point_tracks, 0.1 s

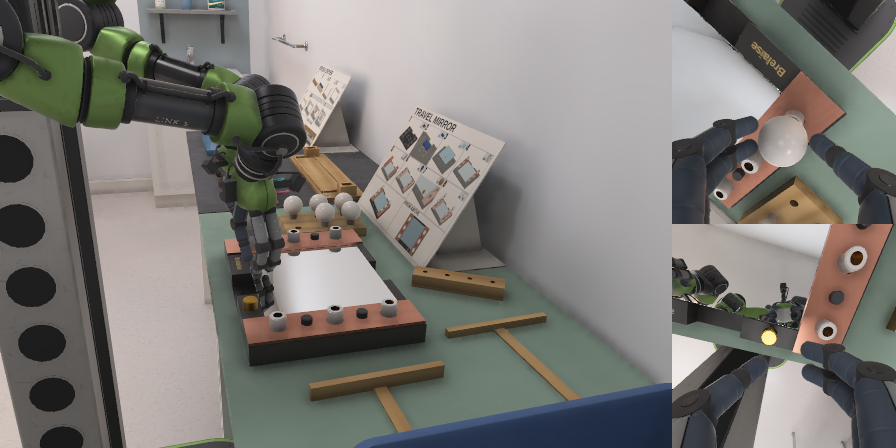R -126 54 865, -2 93 37, 58 31 -75, 31, tips 0 -24 145, 12 23 146, -12 23 146. L -176 -17 1121, 17 96 21, -76 -1 65, 46, tips 0 32 145, 12 -32 147, -12 -31 146. Base. Camera 505, 3 -93 -37
0: (251.1, 183.5, 0.821)
1: (246.2, 251.9, 0.884)
2: (261.7, 263.6, 0.846)
3: (0.000, -0.024, 0.145)
4: (0.012, 0.023, 0.146)
5: (-0.012, 0.023, 0.146)
10: (235.0, 155.6, 1.096)
11: (236.6, 214.8, 1.142)
12: (258.5, 214.7, 1.099)
13: (0.000, 0.032, 0.145)
14: (0.012, -0.032, 0.147)
15: (-0.012, -0.031, 0.146)
base: (0.000, 0.000, 0.000)

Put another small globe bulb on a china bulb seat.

0: (251.1, 183.4, 0.821)
1: (246.2, 251.8, 0.884)
2: (261.7, 263.5, 0.846)
4: (0.012, 0.024, 0.146)
10: (230.3, 157.2, 1.080)
11: (231.5, 217.3, 1.126)
12: (262.9, 211.5, 1.115)
14: (0.012, -0.031, 0.147)
